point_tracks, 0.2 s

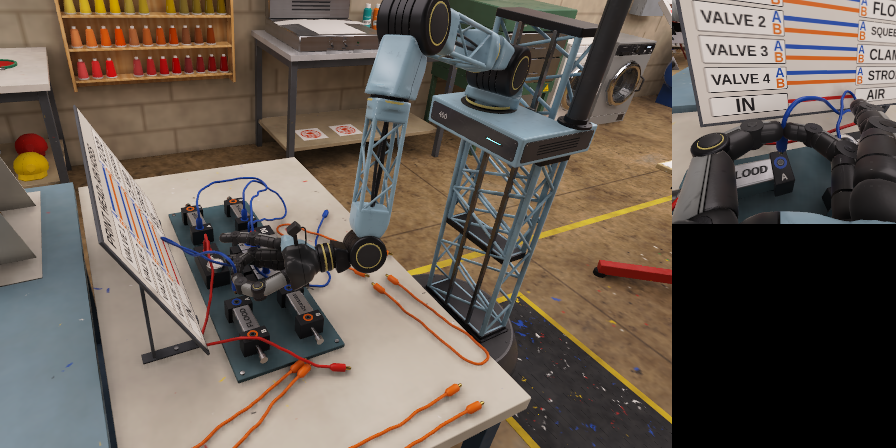R -210 105 960, -97 18 -14, -22 -55 81, 0, tips 0 -13 157, 30 95 176, 0 8 160, -30 94 176. Base. Camera 746, 8 -84 -54
0: (290.1, 263.2, 0.976)
1: (232.3, 277.8, 0.952)
2: (231.9, 271.6, 0.968)
3: (0.000, -0.013, 0.157)
4: (0.030, 0.095, 0.176)
5: (0.000, 0.008, 0.160)
6: (-0.030, 0.094, 0.176)
base: (0.000, 0.000, 0.000)

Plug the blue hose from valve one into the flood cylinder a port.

0: (290.5, 264.0, 0.977)
1: (232.7, 278.7, 0.952)
2: (232.3, 272.5, 0.969)
3: (0.000, -0.003, 0.151)
5: (0.000, -0.010, 0.148)
